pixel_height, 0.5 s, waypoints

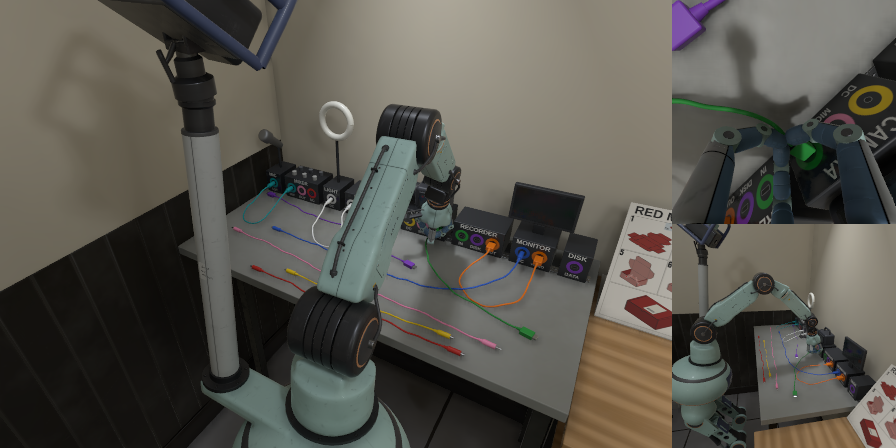R 258 752 1071, 2 96 27, 31 -27 91, 0, tips 0 -4 131, 10 5 131, -8 1 130. Base. Camera 786, -2 54 84, 100 4 0

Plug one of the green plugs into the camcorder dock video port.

R430237034500500500509t500517488i479490482m519492483 B500500500
